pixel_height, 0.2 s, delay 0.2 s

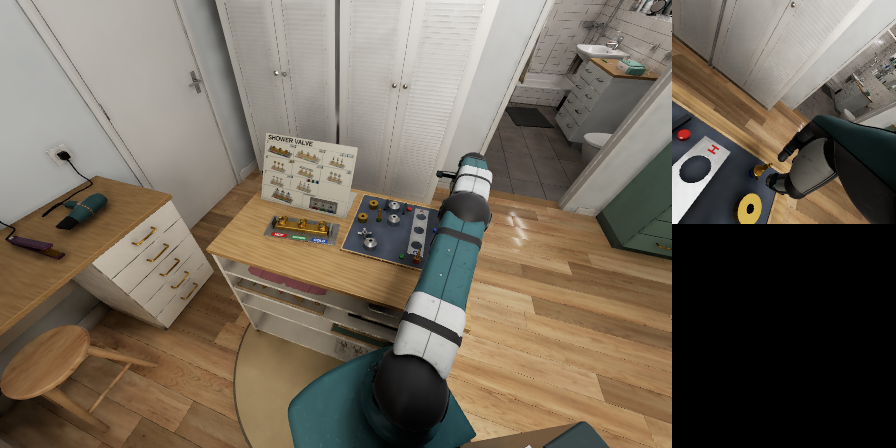R 459 655 793, -3 100 -7, 44 8 89, 11, tips 15 28 125, 16 65 125, 7 43 74. Base. Head -21 46. Camera 774, 0 71 70, 100 1 0

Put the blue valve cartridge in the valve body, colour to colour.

R452197119500501500499t500500500i500500500m500500499 B500500500
